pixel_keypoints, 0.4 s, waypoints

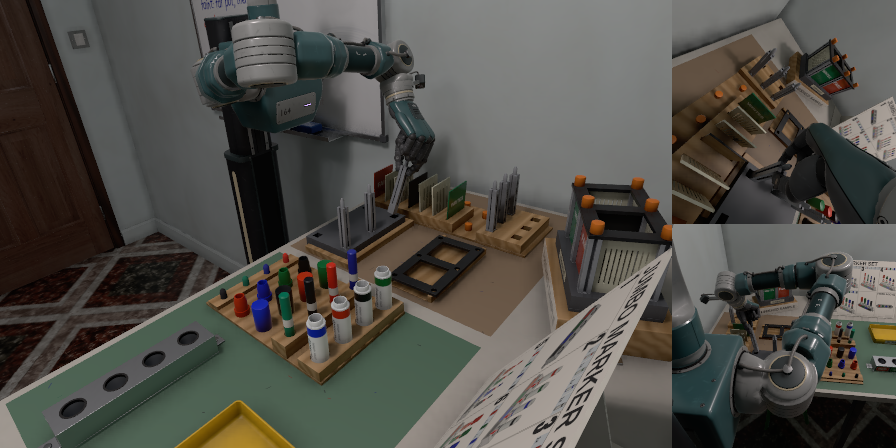R 150 -119 958, -25 88 41, 71 46 -54, 5, tips 15 32 124, 16 59 125, 7 45 64, -10 42 57, -22 41 52. Base. Camera 490, -8 -88 -46

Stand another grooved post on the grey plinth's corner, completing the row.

R590343503567421503574425507t501507498i501493498m500500500r500499500l500500500
